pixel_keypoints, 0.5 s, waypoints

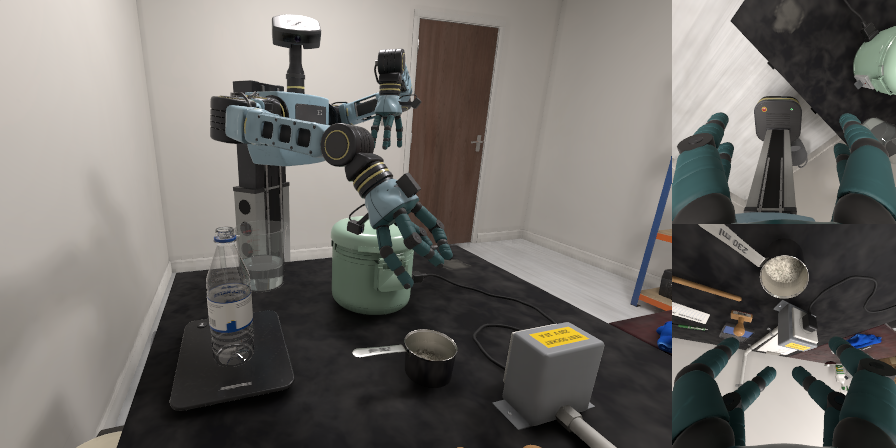R 139 54 499, 54 81 -21, 60 -21 77, 93, tips 19 -55 131, 19 55 131, -19 17 131, -19 -17 131. L 150 -237 1003, -2 96 27, -47 24 -85, 112, tips 19 66 131, 19 -66 131, -19 -66 131, -19 66 131. Camera 1124, 2 -96 -27

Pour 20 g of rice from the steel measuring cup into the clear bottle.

R544507528574625536603585524i500500500m500500501r500500501 L551344515541409515556404514
